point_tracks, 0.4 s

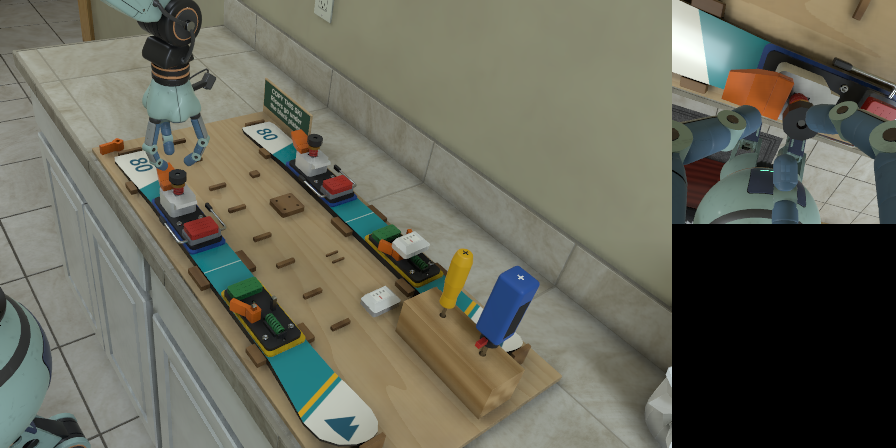R -287 -120 1078, -14 77 62, 46 61 -65, 36, tips 0 -26 146, 22 12 147, -22 14 147. Base. Camera 750, 13 -77 -62
0: (170.5, 93.6, 1.003)
1: (168.1, 146.7, 1.096)
2: (177.1, 163.6, 1.059)
3: (0.000, -0.026, 0.146)
4: (0.022, 0.012, 0.147)
5: (-0.022, 0.014, 0.147)
base: (0.000, 0.000, 0.000)

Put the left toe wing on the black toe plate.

0: (142.8, 64.5, 1.052)
1: (139.1, 120.0, 1.136)
2: (153.9, 130.2, 1.116)
3: (0.000, -0.022, 0.146)
4: (0.017, 0.010, 0.146)
5: (-0.017, 0.010, 0.146)
